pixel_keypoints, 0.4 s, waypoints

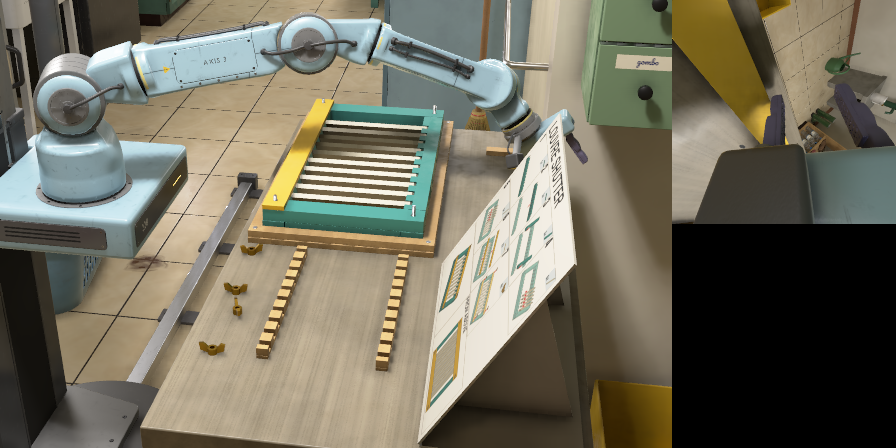R 387 -93 1726, 61 75 26, 76 -47 -45, 50. Base. Camera 773, 0 -88 -47

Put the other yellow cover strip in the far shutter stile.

R674344501688439503723415504 B500500500
